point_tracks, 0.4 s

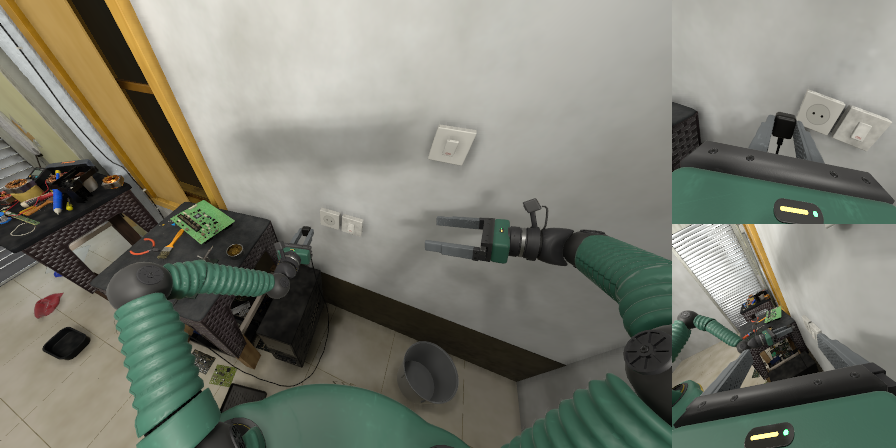R 251 21 560, -82 -10 56, 54 -48 69, 110. L -116 33 865, 22 -57 79, 98 9 -20, 33. Base. Head 6 46. Camera 740, 0 -70 -72
0: (494.1, 238.3, 0.492)
1: (429.1, 245.8, 0.515)
2: (440.9, 219.3, 0.605)
10: (293.8, 252.5, 0.770)
11: (311.6, 232.3, 0.860)
12: (298.6, 230.9, 0.870)
base: (0.000, 0.000, 0.000)
head: (0.100, 0.800)

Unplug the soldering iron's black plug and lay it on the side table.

0: (494.1, 238.3, 0.492)
1: (429.1, 245.9, 0.515)
2: (441.0, 219.3, 0.605)
10: (283.1, 243.0, 0.776)
11: (291.9, 227.2, 0.884)
12: (286.9, 227.9, 0.885)
